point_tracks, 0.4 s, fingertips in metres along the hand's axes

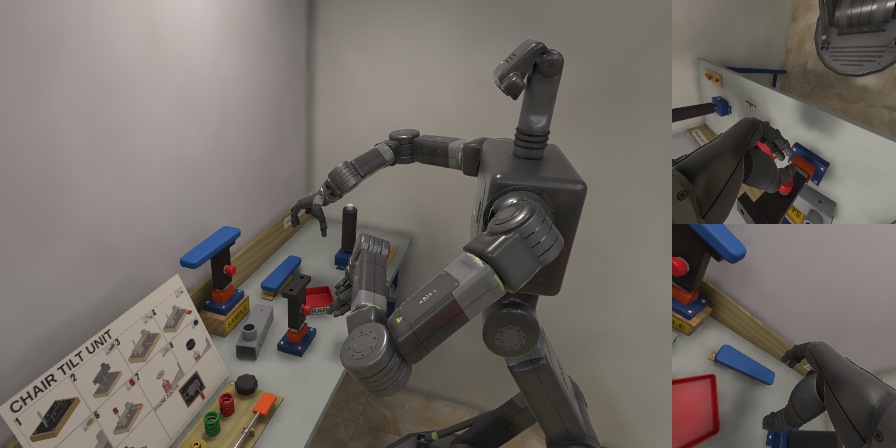R -77 10 1372, -2 81 59, -85 -32 41, 83, tips 15 -2 125, 24 96 126, 6 96 126, -10 40 66, -21 39 60. L -6 217 1166, -71 66 24, -46 -17 -87, 11, tips 15 -34 124, 24 -59 125, 6 -62 126, -10 -40 66, -21 -39 60. Base. Camera 1604, 3 -90 -43
0: (308.2, 192.1, 1.301)
1: (323.5, 232.2, 1.351)
2: (294.5, 221.0, 1.393)
3 thumb: (0.015, -0.002, 0.125)
4 index: (0.024, 0.096, 0.126)
5 middle: (0.006, 0.096, 0.126)
6 ring: (-0.010, 0.040, 0.066)
7 little: (-0.021, 0.039, 0.060)
10: (367.8, 279.4, 1.136)
11: (329.9, 309.3, 1.152)
12: (335.6, 309.4, 1.179)
13 thumb: (0.015, -0.034, 0.124)
14 index: (0.024, -0.059, 0.125)
15 middle: (0.006, -0.062, 0.126)
16 ring: (-0.010, -0.040, 0.066)
17 little: (-0.021, -0.039, 0.060)
base: (0.000, 0.000, 0.000)

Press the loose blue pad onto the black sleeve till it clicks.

0: (283.6, 213.5, 1.295)
1: (307.1, 244.9, 1.367)
2: (276.7, 235.3, 1.405)
3 thumb: (0.015, -0.003, 0.125)
4 index: (0.024, 0.097, 0.125)
5 middle: (0.006, 0.097, 0.126)
6 ring: (-0.010, 0.040, 0.065)
10: (403.7, 284.2, 1.129)
11: (363.8, 309.8, 1.161)
12: (370.8, 311.9, 1.183)
15 middle: (0.006, -0.060, 0.125)
16 ring: (-0.010, -0.040, 0.065)
